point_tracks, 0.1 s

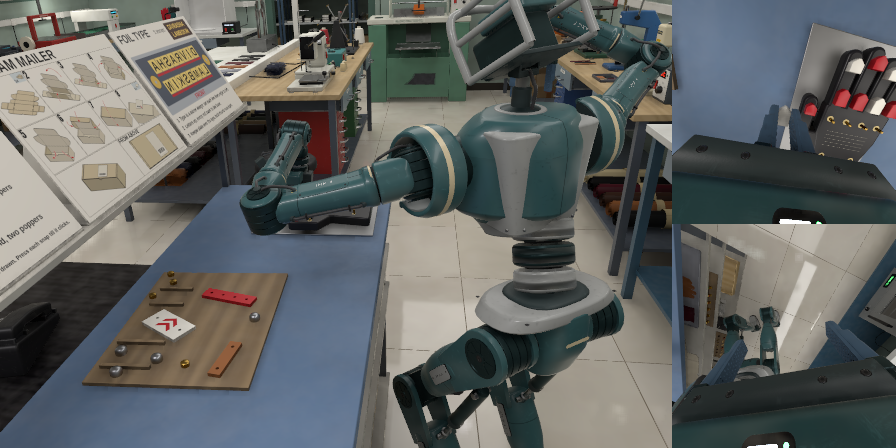R 524 -360 1464, 5 90 43, 90 -23 38, 110. L -110 -31 1410, -6 90 42, 14 -41 90, 16. Base. Camera 646, -5 -90 -43
0: (535.3, 42.1, 1.413)
1: (511.6, 92.1, 1.439)
2: (548.4, 85.7, 1.489)
10: (293.9, 166.9, 1.359)
11: (293.9, 208.2, 1.426)
12: (290.9, 213.7, 1.393)
base: (0.000, 0.000, 0.000)

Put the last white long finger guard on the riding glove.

0: (535.3, 42.1, 1.413)
1: (511.7, 92.1, 1.439)
2: (548.5, 85.7, 1.489)
10: (304.5, 163.9, 1.382)
11: (303.8, 205.2, 1.445)
12: (301.7, 209.3, 1.420)
